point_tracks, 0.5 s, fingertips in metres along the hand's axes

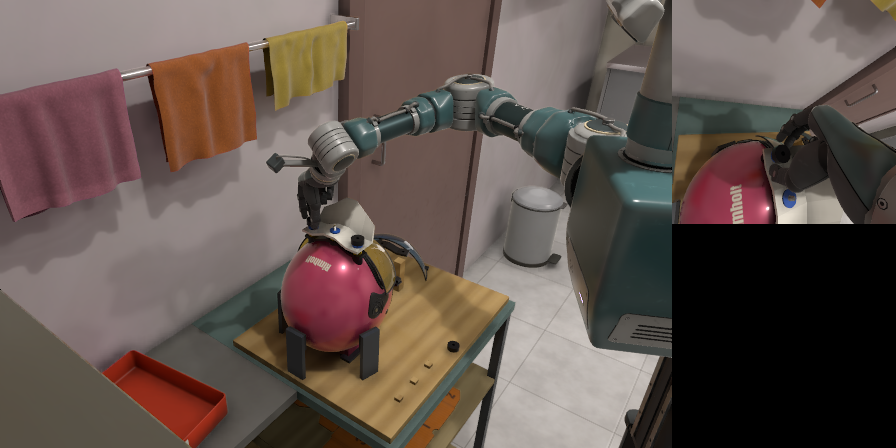R -52 -13 1132, -1 87 49, -29 -47 83, 32, tips 15 23 124, 23 70 125, 7 71 125, -10 41 66, -22 39 59. Base. Camera 1639, 0 -87 -50
0: (309.6, 163.9, 1.073)
1: (313.5, 222.9, 1.110)
2: (307.2, 211.2, 1.154)
3 thumb: (0.015, 0.023, 0.124)
4 index: (0.023, 0.070, 0.125)
5 middle: (0.007, 0.071, 0.125)
6 ring: (-0.010, 0.041, 0.066)
7 little: (-0.022, 0.039, 0.059)
base: (0.000, 0.000, 0.000)

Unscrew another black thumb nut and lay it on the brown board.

0: (310.1, 164.2, 1.073)
1: (313.8, 223.0, 1.111)
2: (308.4, 211.2, 1.155)
3 thumb: (0.015, 0.024, 0.124)
7 little: (-0.022, 0.040, 0.059)
